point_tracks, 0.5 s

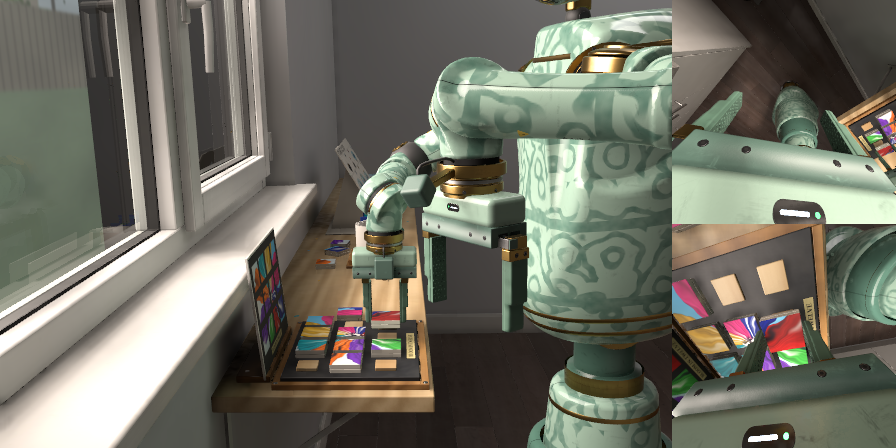R 89 162 1292, 4 98 20, 99 -2 -10, 49. L 145 84 767, 5 98 20, -50 -15 85, 110. Base. Camera 480, -4 -98 -20
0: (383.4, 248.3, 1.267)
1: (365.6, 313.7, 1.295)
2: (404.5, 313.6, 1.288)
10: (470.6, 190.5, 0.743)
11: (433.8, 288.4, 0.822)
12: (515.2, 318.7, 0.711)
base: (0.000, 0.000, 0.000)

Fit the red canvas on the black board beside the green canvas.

0: (383.9, 256.3, 1.270)
1: (368.6, 321.5, 1.297)
2: (402.0, 321.4, 1.291)
10: (470.6, 190.3, 0.743)
11: (433.8, 288.1, 0.822)
12: (515.1, 318.4, 0.712)
